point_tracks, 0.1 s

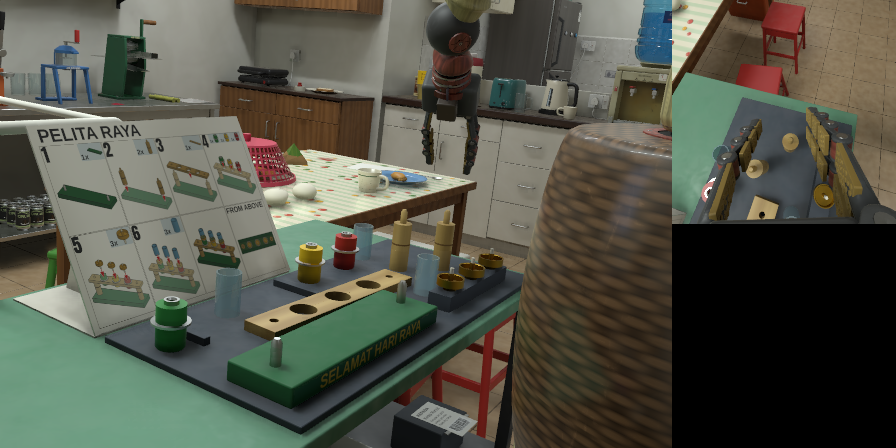R 209 -125 1291, 10 64 76, 95 15 -26, 58. Camera 410, 9 -96 -25
0: (449.7, 105.5, 1.200)
1: (427.4, 152.6, 1.301)
2: (469.4, 158.1, 1.281)

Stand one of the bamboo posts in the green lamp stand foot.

0: (449.4, 108.1, 1.201)
1: (427.2, 155.0, 1.303)
2: (469.1, 160.4, 1.283)
